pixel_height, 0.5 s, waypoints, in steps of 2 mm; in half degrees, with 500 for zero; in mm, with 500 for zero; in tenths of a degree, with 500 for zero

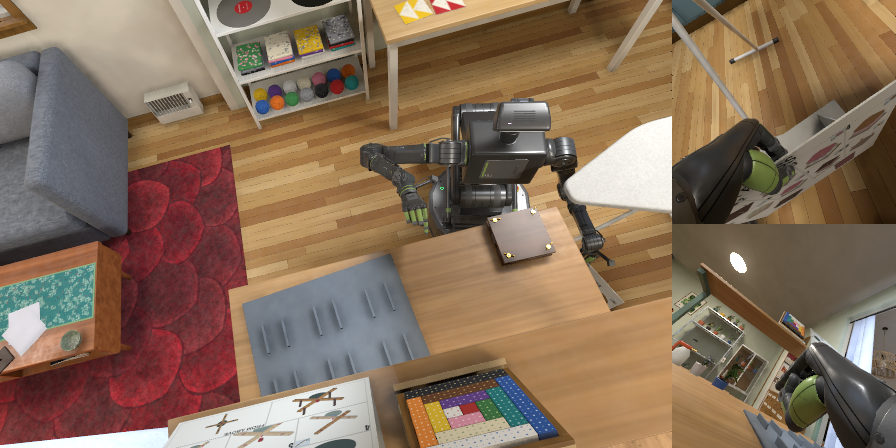R 125 1244 509, 18 35 -92, 6 -94 -34, 0, tips 21 44 80, 17 48 125, 6 44 74, -10 40 67, -22 38 60. L 879 1890 567, -27 92 -30, -83 -37 -40, 0, tips 15 -36 123, 19 -48 125, 5 -48 124, -13 -47 122, -28 -48 109. Base. Camera 2226, -12 91 40, 99 14 0

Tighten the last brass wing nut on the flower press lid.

R424230491500500500500t500500499i500499500m500500500r500500500l500500500 L582263169500500500500t501480492i501514494m500504498r500501499l500500501 B441385567
